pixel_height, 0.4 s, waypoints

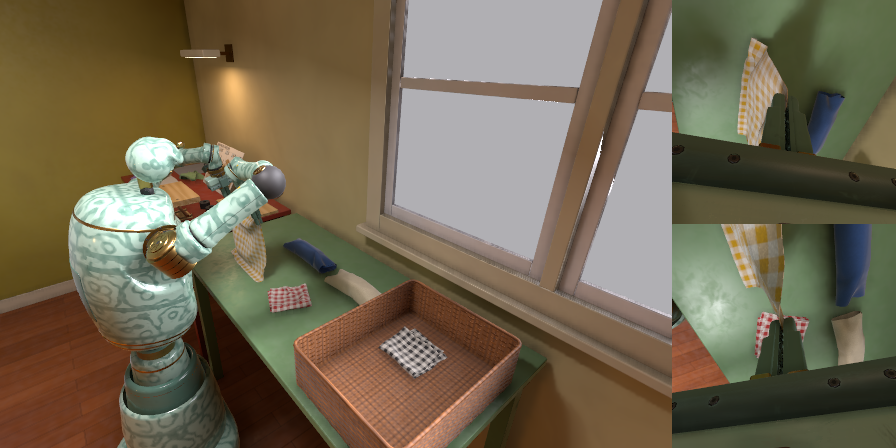R -288 558 1208, 20 97 14, 77 -25 58, 2. L -452 556 1418, 19 97 15, 77 -24 59, 2. Base. Camera 819, 0 43 90, 100 0 0

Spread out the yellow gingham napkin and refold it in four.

R267225227498500503498 L237204230498500503498 B500500500
